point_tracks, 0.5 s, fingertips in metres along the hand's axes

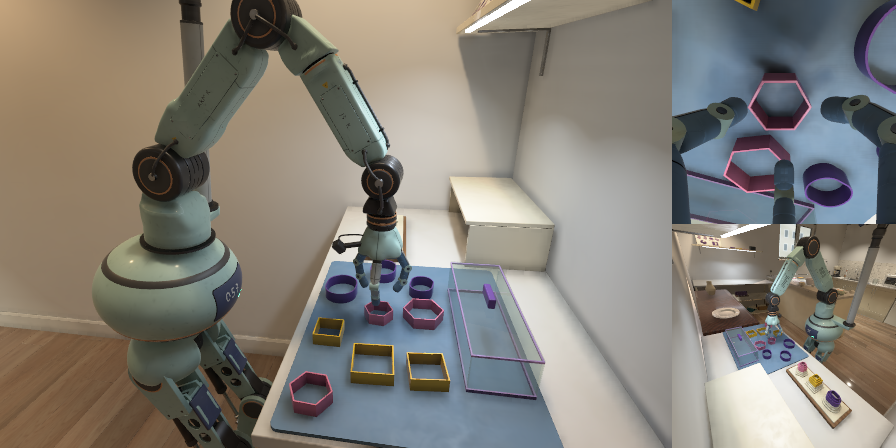R 94 141 820, 2 92 39, 27 -38 88, 64, tips 0 -40 146, 35 20 146, -35 20 146. Base. Camera 525, -2 -92 -38
0: (379.8, 237.8, 0.773)
1: (374.7, 298.7, 0.783)
2: (381.3, 277.9, 0.857)
3 thumb: (0.000, -0.040, 0.146)
4 index: (0.035, 0.020, 0.146)
5 middle: (-0.035, 0.020, 0.146)
base: (0.000, 0.000, 0.000)

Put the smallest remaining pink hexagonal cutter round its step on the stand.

0: (379.6, 242.5, 0.774)
1: (374.5, 303.4, 0.782)
2: (381.2, 282.4, 0.857)
3 thumb: (0.000, -0.041, 0.146)
